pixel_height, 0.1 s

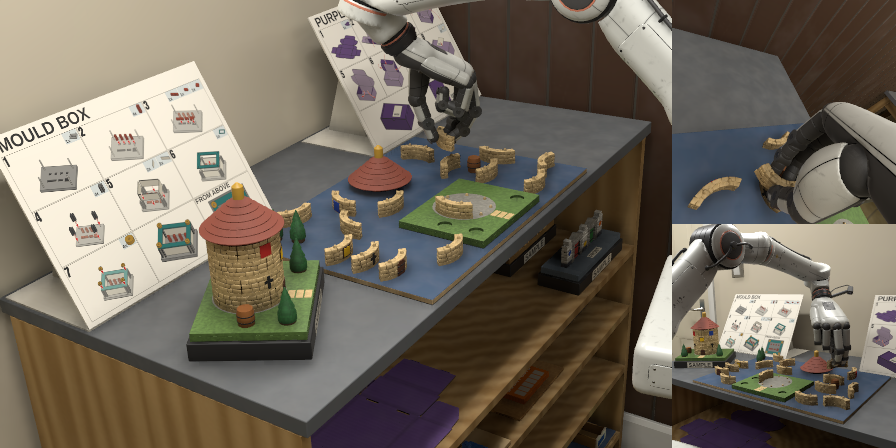R 155 623 1676, -1 100 2, 99 1 15, 10, tips 21 50 176, 34 80 178, 9 83 178, -14 59 81, -31 59 73. Base. Camera 708, -3 43 90, 100 6 0

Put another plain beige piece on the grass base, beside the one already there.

R440140087498528499490t501512496i499493498m499494497r500502499l500501499 B500500500
